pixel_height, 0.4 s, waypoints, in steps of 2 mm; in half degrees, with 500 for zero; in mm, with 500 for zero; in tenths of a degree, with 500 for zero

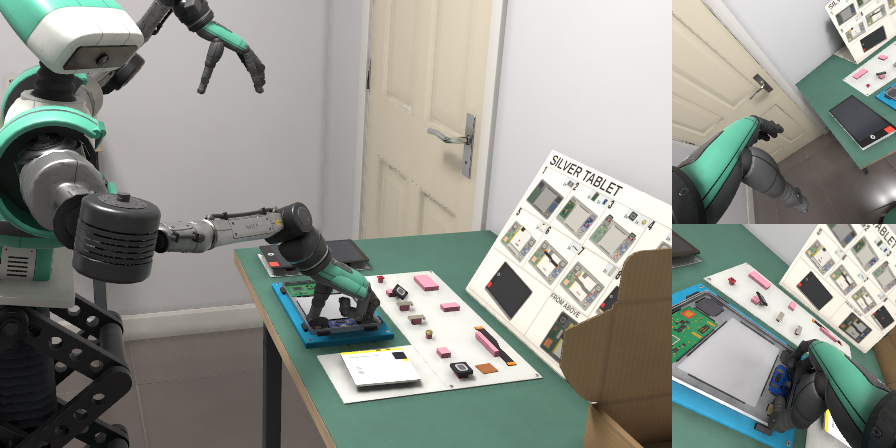R 32 632 1284, -2 100 3, 96 1 28, 29, tips 16 16 107, 16 76 108, 6 44 66, -10 41 59, -22 40 53. L -201 327 1737, 0 100 0, -96 0 -29, 96, tips 15 12 123, 21 -106 124, 4 -106 125, -13 -107 122, -28 -104 102. Base. Camera 1494, 1 33 94, 100 -3 0

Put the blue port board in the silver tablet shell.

R339323434499500502501t500500500i500501501m500500500r500500500l500500500 L230087583 B500500500
